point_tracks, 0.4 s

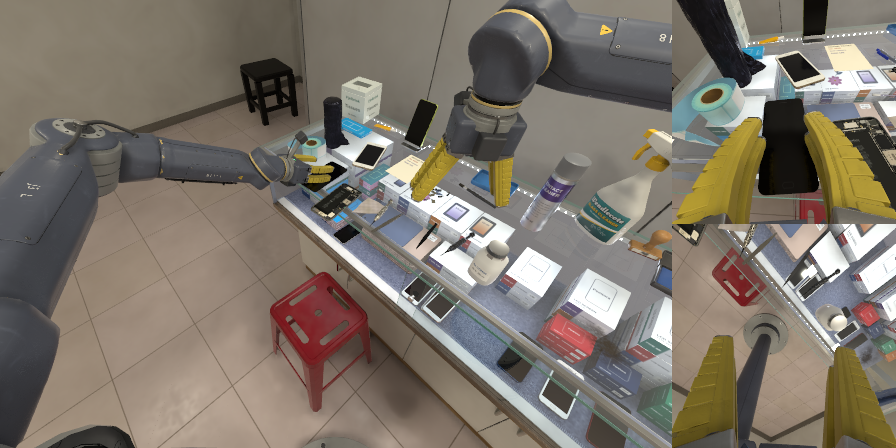R 211 -47 512, 0 68 73, 100 7 -7, 110. L -47 -174 908, 60 -16 79, 74 49 -46, 52. Camera 1485, 0 -68 -73
0: (479.6, 134.8, 0.424)
1: (417.3, 194.0, 0.516)
2: (492.7, 198.8, 0.507)
10: (292.5, 167.6, 0.814)
11: (328.2, 172.0, 0.891)
12: (311.7, 162.7, 0.925)

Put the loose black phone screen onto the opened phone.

0: (479.6, 134.9, 0.424)
1: (417.3, 194.0, 0.516)
2: (492.8, 198.9, 0.507)
10: (294.8, 170.6, 0.827)
11: (329.1, 174.3, 0.906)
12: (314.1, 165.8, 0.937)
